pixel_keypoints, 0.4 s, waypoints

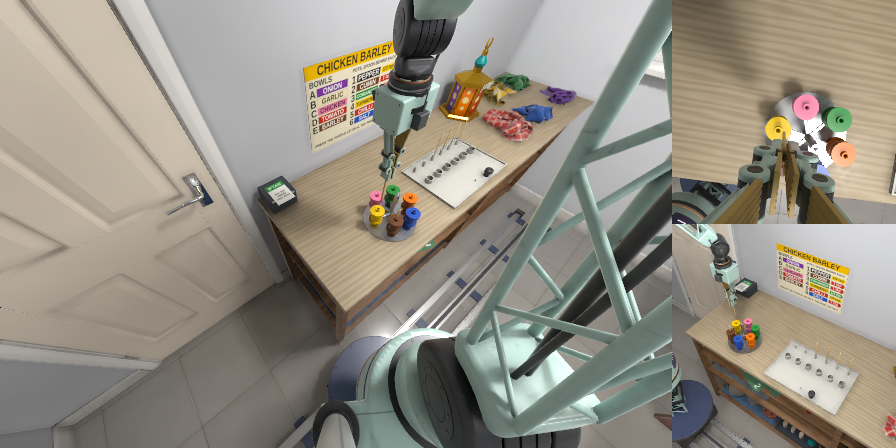R 157 -157 674, 1 57 82, 78 -52 35, 4. Base. Camera 736, 0 -58 -81

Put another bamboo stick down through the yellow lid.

R557372503547426503551423499 B500500500
